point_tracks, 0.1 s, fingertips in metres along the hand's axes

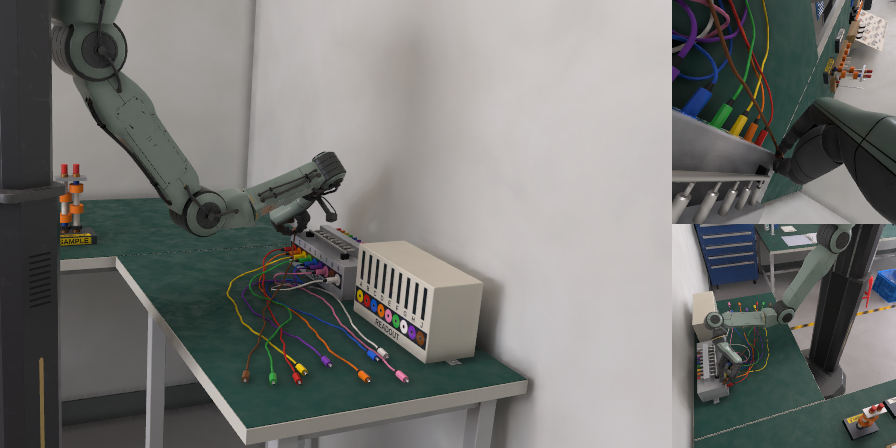R -109 14 2119, 12 44 89, -98 18 5, 0, tips 18 43 148, 22 69 151, 8 52 83, -13 50 73. Base. Camera 663, 8 -96 -26
0: (284.7, 207.0, 2.013)
1: (296.7, 227.6, 2.119)
2: (289.1, 229.0, 2.120)
3 thumb: (0.018, 0.043, 0.148)
4 index: (0.022, 0.069, 0.151)
5 middle: (0.008, 0.052, 0.083)
6 ring: (-0.013, 0.050, 0.073)
base: (0.000, 0.000, 0.000)

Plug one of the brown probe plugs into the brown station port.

0: (280.8, 203.1, 2.004)
1: (293.2, 224.2, 2.110)
2: (285.6, 225.5, 2.111)
3 thumb: (0.023, 0.069, 0.138)
4 index: (0.026, 0.044, 0.140)
5 middle: (0.008, 0.052, 0.079)
6 ring: (-0.013, 0.051, 0.070)
